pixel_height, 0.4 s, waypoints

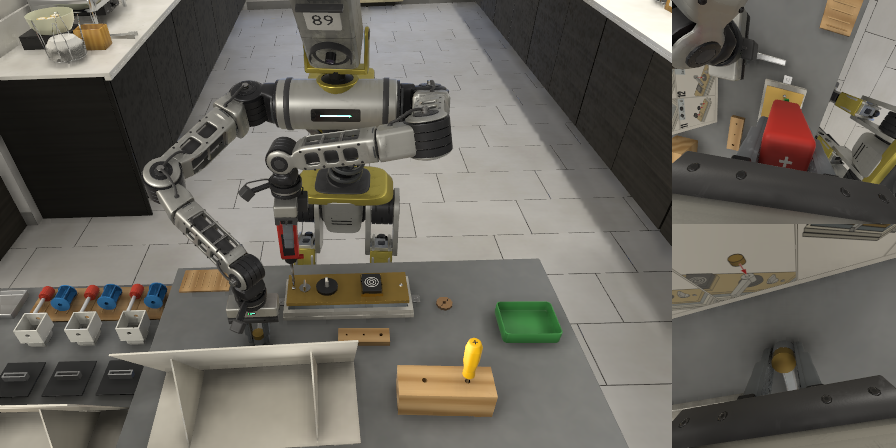R -212 933 753, 0 100 -1, -100 0 -2, 27. L -129 726 872, -3 100 0, -2 0 100, 42. Base. Camera 948, -2 62 78, 100 3 0

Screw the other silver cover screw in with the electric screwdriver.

R258336016500500500473 L289239209500500502459 B500500500
